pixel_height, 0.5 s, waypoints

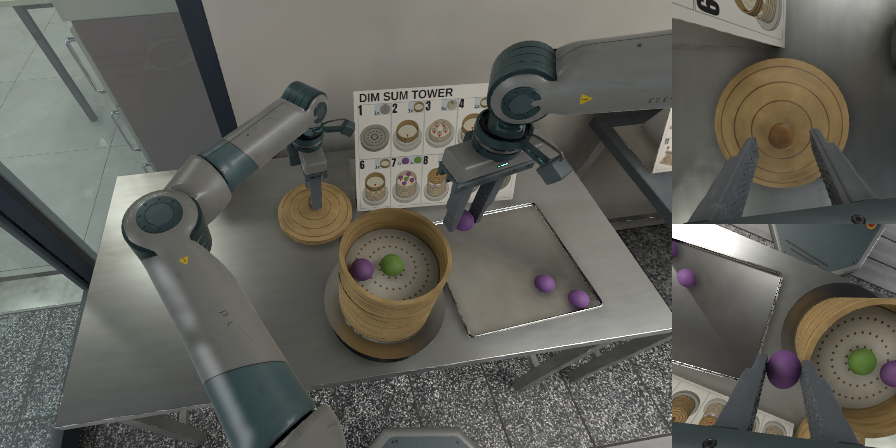R 209 518 373, 0 100 0, -93 0 -37, 38. L -63 706 584, 0 100 0, 27 0 -96, 58. Base. Camera 802, -1 82 57, 100 1 0

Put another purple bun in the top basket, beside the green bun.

R405272272500526500499 L312193096 B500500500
